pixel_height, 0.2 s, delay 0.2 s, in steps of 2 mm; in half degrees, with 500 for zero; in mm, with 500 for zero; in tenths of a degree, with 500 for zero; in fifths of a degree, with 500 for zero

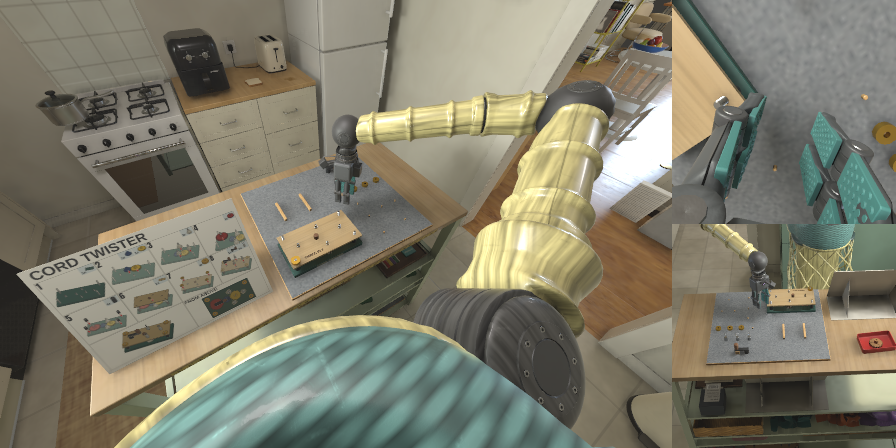R 31 583 631, 0 100 -1, 34 1 94, 42. Base. Head -36 50. Camera 1594, 0 76 65, 100 0 0

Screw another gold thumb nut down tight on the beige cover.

R356182495501446500500 B500500500
